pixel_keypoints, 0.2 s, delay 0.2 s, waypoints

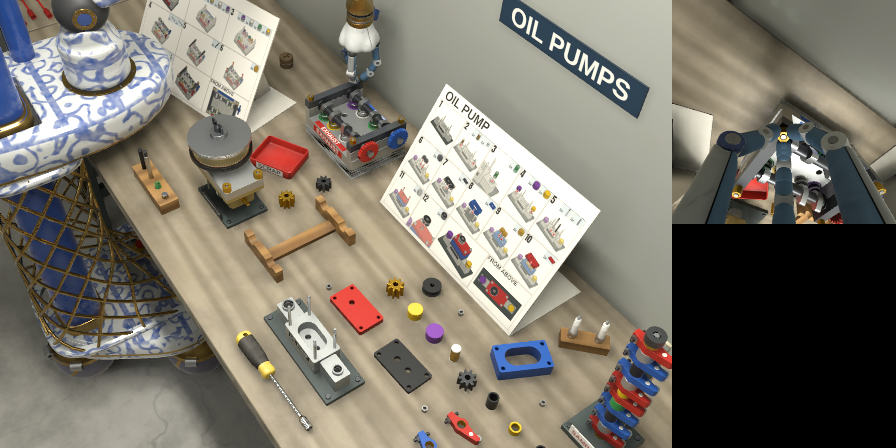R 51 -350 1817, -1 66 75, 60 60 -53, 8, tips 0 -13 147, 10 6 146, -10 6 147. Base. Camera 1236, 1 -67 -74

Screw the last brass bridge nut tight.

R522213500515273500526281500t500497500i502501500m498502500 B500500500
